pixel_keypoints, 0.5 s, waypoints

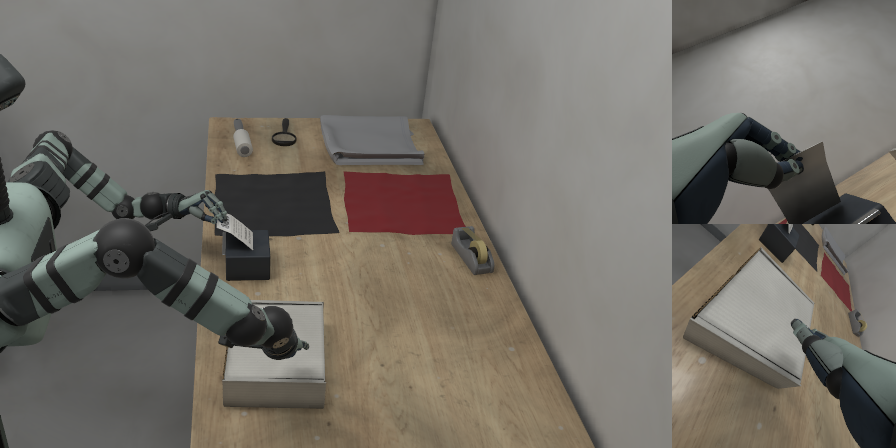R -108 288 1422, -9 89 44, 27 -41 87, 24, tips 47 87 62, 22 120 81, 4 128 85, -15 122 82. L -281 -13 1838, 80 59 -11, -49 75 44, 0, tips 14 -33 104, 20 -41 105, 7 -41 105, -8 -36 47. Base. Camera 2041, 6 -83 -55

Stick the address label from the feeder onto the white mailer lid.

R446646500t500500500i500500500m500500501 L355445461394493460397483460t501488496i498506498m498506497r500500500 B500500500
